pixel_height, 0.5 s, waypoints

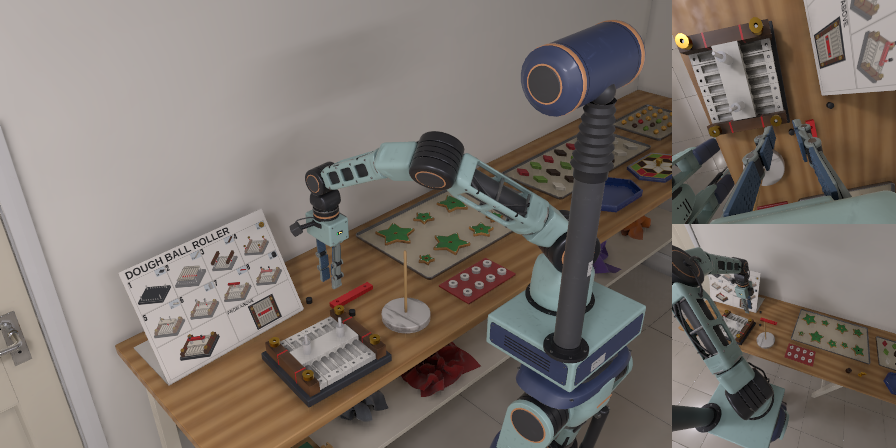R -79 1045 1457, -1 100 0, -65 0 76, 33. Base. Camera 1210, -3 52 85, 100 6 0

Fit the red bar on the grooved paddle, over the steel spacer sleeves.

R346269106501494500503 B500500500
